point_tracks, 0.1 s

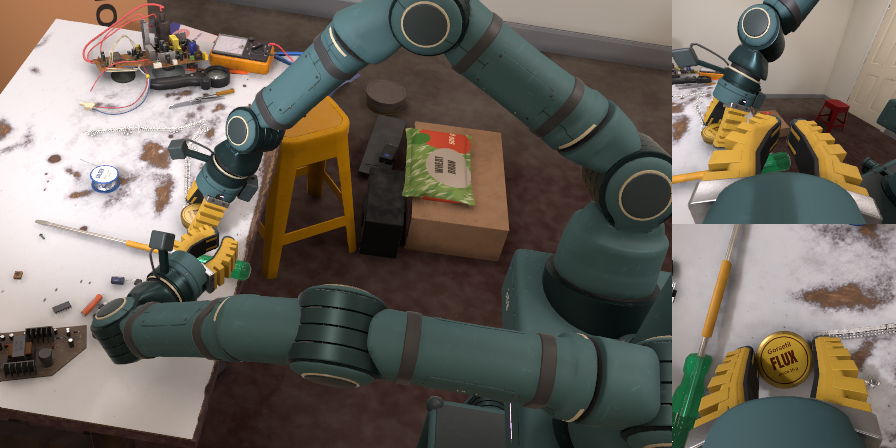R -227 -15 1343, -53 65 54, -15 -70 70, 54. L -170 29 1183, 52 -56 64, 85 43 -32, 10. Camera 965, 10 -71 -70
0: (230.7, 163.0, 1.278)
1: (197.8, 229.5, 1.317)
2: (196.3, 198.3, 1.369)
10: (163.1, 293.8, 1.106)
11: (226.0, 247.5, 1.178)
12: (209.6, 238.6, 1.188)

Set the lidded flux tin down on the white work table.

0: (230.3, 165.4, 1.281)
1: (198.2, 235.5, 1.314)
2: (196.3, 197.3, 1.378)
10: (163.1, 294.0, 1.106)
11: (225.8, 247.5, 1.179)
12: (209.9, 238.8, 1.188)
